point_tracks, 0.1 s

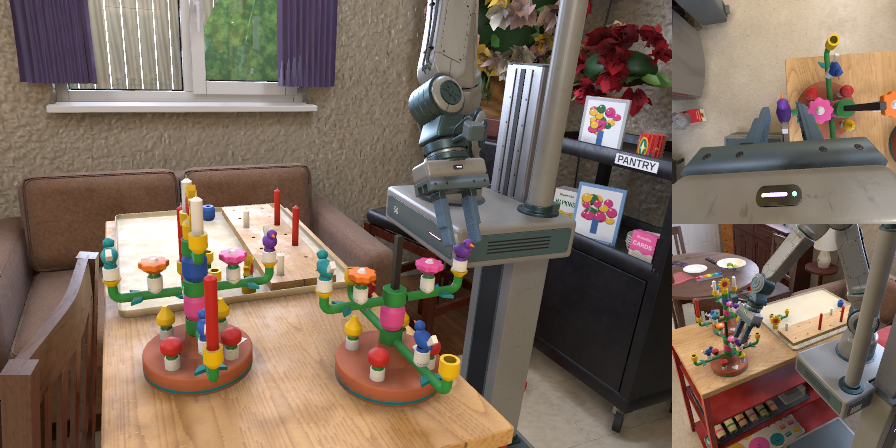R 197 20 819, 15 98 -13, -92 9 -39, 38. Base. Camera 493, 4 -95 -32
0: (446.8, 162.1, 0.836)
1: (475.8, 234.2, 0.831)
2: (445.1, 237.9, 0.808)
base: (0.000, 0.000, 0.000)

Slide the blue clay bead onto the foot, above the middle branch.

0: (430.5, 138.3, 0.849)
1: (458.4, 209.2, 0.850)
2: (428.9, 212.7, 0.825)
